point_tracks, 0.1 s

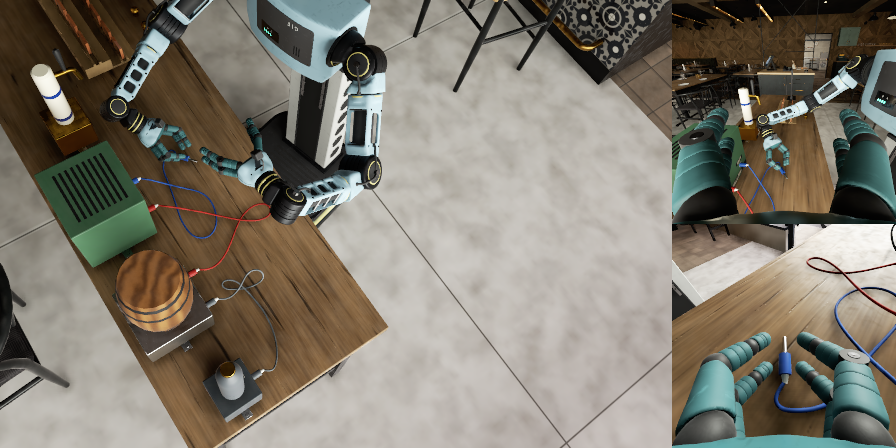R -462 -218 1830, 72 47 52, -28 87 -40, 26, tips 19 -21 131, 19 21 131, -19 21 131, -19 -21 131. L -254 -195 1451, -66 -69 29, 75 -56 35, 112, tips 19 66 131, 19 -66 131, -19 -66 131, -19 66 131. Base. Camera 1683, 12 -39 -91
0: (144.9, 127.8, 1.768)
1: (183.1, 143.6, 1.839)
2: (177.2, 156.3, 1.820)
3: (0.019, -0.021, 0.131)
4: (0.019, 0.021, 0.131)
5: (-0.019, 0.021, 0.131)
6: (-0.019, -0.021, 0.131)
10: (259.5, 174.6, 1.416)
11: (249.8, 126.5, 1.474)
12: (204.9, 155.2, 1.427)
13: (0.019, 0.066, 0.131)
14: (0.019, -0.066, 0.131)
15: (-0.019, -0.066, 0.131)
16: (-0.019, 0.066, 0.131)
base: (0.000, 0.000, 0.000)

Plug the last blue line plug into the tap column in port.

0: (146.1, 130.9, 1.782)
1: (183.8, 146.5, 1.854)
2: (177.9, 159.2, 1.835)
5: (-0.019, 0.022, 0.131)
10: (259.4, 174.6, 1.416)
11: (249.7, 126.5, 1.474)
12: (204.8, 155.2, 1.427)
